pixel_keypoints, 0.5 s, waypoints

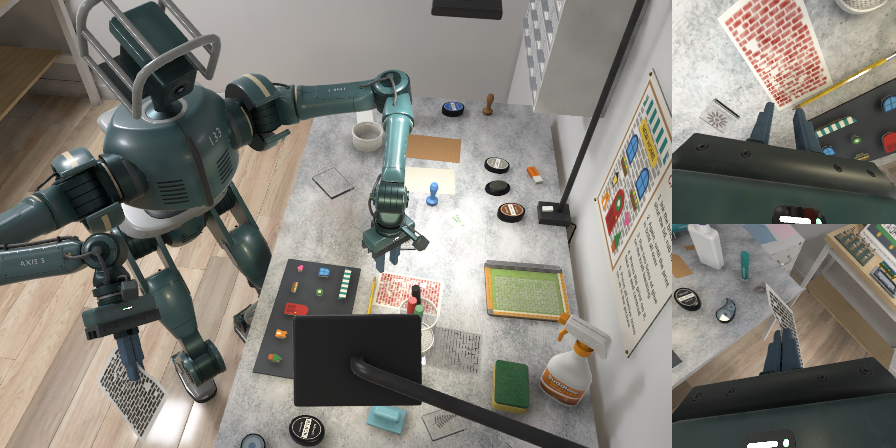R -332 247 955, 26 96 -4, -64 14 -76, 0. L 117 89 1317, 2 68 73, -83 42 -37, 28. Base. Camera 1086, -2 -68 -73

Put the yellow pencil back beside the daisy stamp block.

R283615500307715502294723498 L536544454523595466545597449 B500500500
